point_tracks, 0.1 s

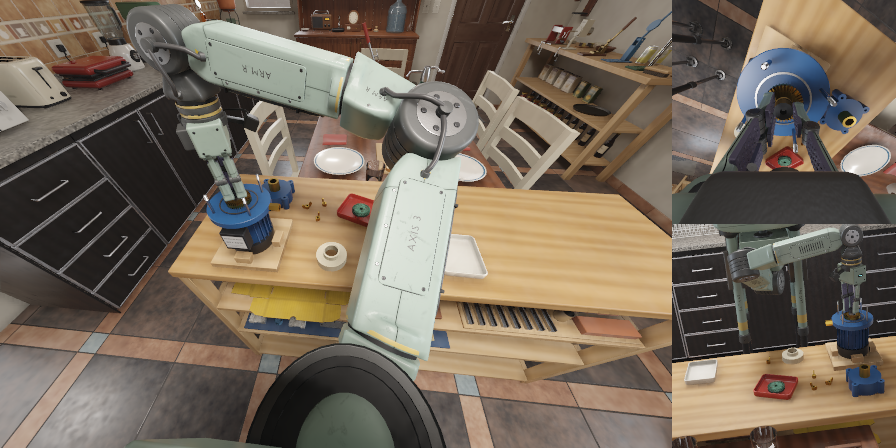R -221 -80 480, 0 68 73, -37 -68 64, 22. Base. Head 5 47. Camera 490, 0 -68 -73
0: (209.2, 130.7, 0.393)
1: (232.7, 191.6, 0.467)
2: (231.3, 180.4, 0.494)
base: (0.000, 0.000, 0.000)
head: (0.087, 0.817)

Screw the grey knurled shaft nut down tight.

0: (208.8, 130.7, 0.393)
1: (232.5, 193.2, 0.464)
2: (230.7, 179.0, 0.497)
